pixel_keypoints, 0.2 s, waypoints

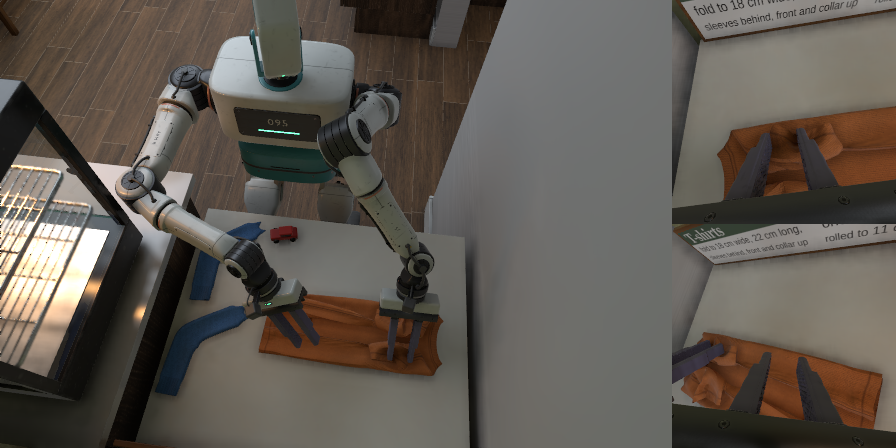R -69 263 1013, 44 75 50, -88 24 41, 36. L 152 310 1055, -8 91 41, -99 -11 5, 36. Base. Camera 1829, 1 -50 -87

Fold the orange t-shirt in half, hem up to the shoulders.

R441617497475665506456668501 L572623475551682483578687482 B500500500
